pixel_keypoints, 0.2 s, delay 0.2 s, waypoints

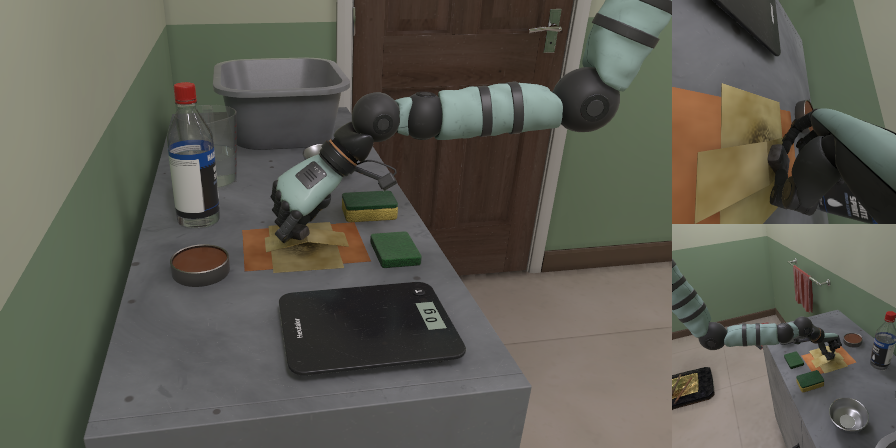R -76 12 996, -36 60 72, -66 38 -65, 11, tips 16 27 109, 22 61 110, 5 45 63, -12 43 56, -28 41 51. Base. Camera 480, 1 -89 -45

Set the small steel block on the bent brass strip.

R478441499461503502446516499t500498500i500502500m500500500r500500500l500499500 B500500500
